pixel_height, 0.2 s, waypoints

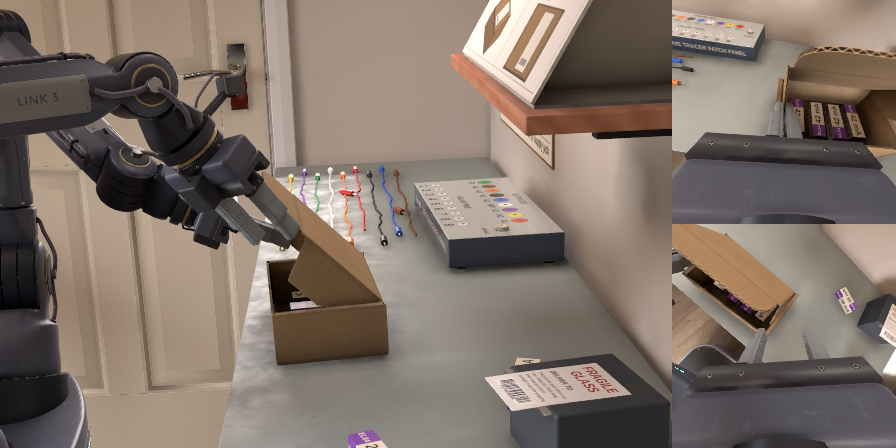R -90 308 1122, 55 79 26, 70 -26 -67, 52. L -92 382 1347, 89 44 9, 12 -2 -99, 2. Base. Camera 483, -1 26 96, 100 5 0

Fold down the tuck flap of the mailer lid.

R277208197480472515500 L282237101500500500498 B500500500
